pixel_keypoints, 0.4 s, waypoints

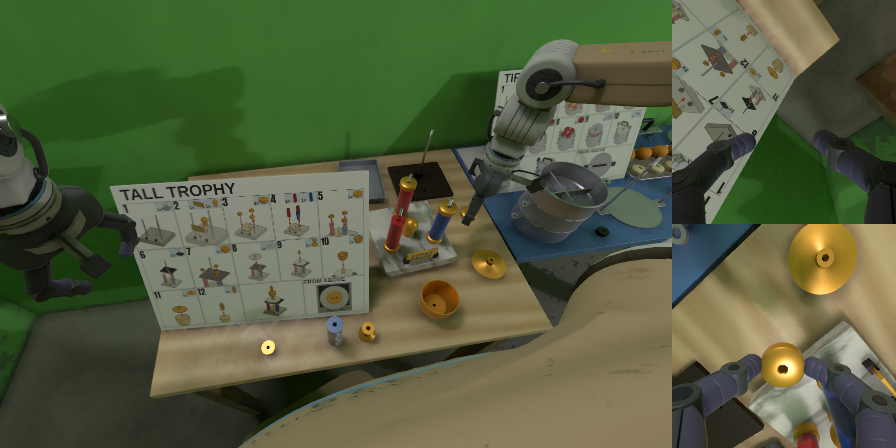R 295 -27 668, 0 58 81, -52 69 -49, 30, tips 0 -25 146, 0 22 146. L -303 56 397, -18 48 86, -52 69 -50, 45, tips 0 31 146, 0 -30 146. Base. Camera 624, 0 -59 -81

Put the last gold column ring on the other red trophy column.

R668362355643431372638447380t500517494i500475490 L210496500245594497292534503i500500500 B500500500
